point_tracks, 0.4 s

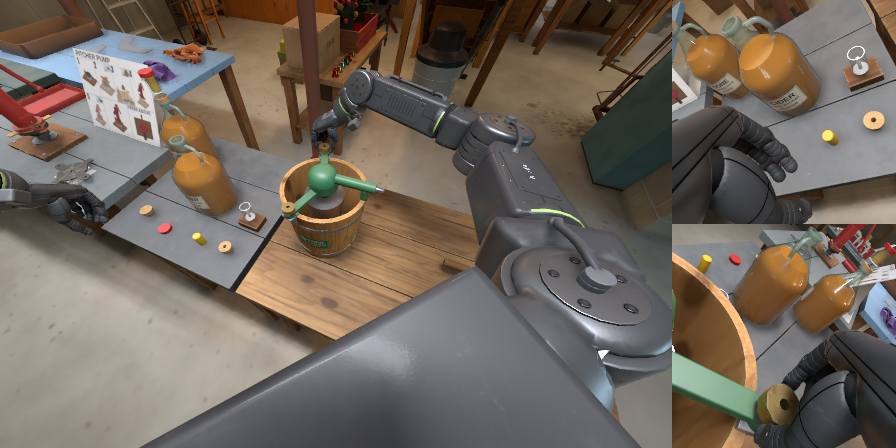R -34 -222 659, -2 55 83, -97 -20 11, 15, tips 13 20 105, 13 57 106, 5 37 58, -9 35 52, -18 34 47. L -491 0 454, 3 73 68, 1 68 -73, 23, tips 13 -21 105, 18 -56 106, 4 -57 106, -11 -57 103, -23 -59 92. Base. Camera 691, 0 -56 -83
0: (322.4, 107.4, 0.559)
1: (329.2, 148.5, 0.657)
2: (317.8, 146.5, 0.661)
3: (0.013, 0.020, 0.105)
4: (0.013, 0.057, 0.106)
5: (0.005, 0.037, 0.058)
6: (-0.009, 0.035, 0.052)
7: (-0.018, 0.034, 0.047)
10: (37.6, 169.9, 0.372)
11: (84.1, 230.2, 0.438)
12: (100.6, 215.9, 0.470)
13: (0.013, -0.021, 0.105)
14: (0.018, -0.056, 0.106)
15: (0.004, -0.057, 0.106)
16: (-0.011, -0.057, 0.103)
17: (-0.023, -0.059, 0.092)
base: (0.000, 0.000, 0.000)

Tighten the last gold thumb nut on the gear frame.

0: (322.5, 106.7, 0.556)
1: (330.5, 148.3, 0.654)
2: (316.6, 145.8, 0.659)
3: (0.011, 0.015, 0.104)
4: (0.015, 0.062, 0.105)
5: (0.005, 0.037, 0.057)
10: (37.1, 170.0, 0.372)
11: (83.8, 230.4, 0.438)
12: (100.4, 216.1, 0.469)
13: (0.013, -0.022, 0.105)
15: (0.003, -0.057, 0.106)
16: (-0.011, -0.058, 0.103)
17: (-0.024, -0.058, 0.092)
base: (0.000, 0.000, -0.001)
